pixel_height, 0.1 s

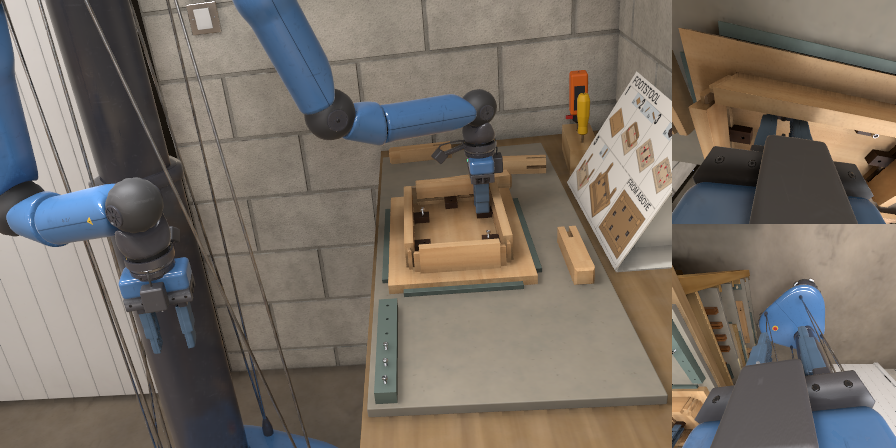R -324 586 861, 0 100 0, -99 0 -10, 40. L 231 687 1397, 0 100 4, -8 4 -100, 22. Base. Camera 753, -6 44 89, 99 13 0

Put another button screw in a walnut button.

R173338167 L481201070 B500500500
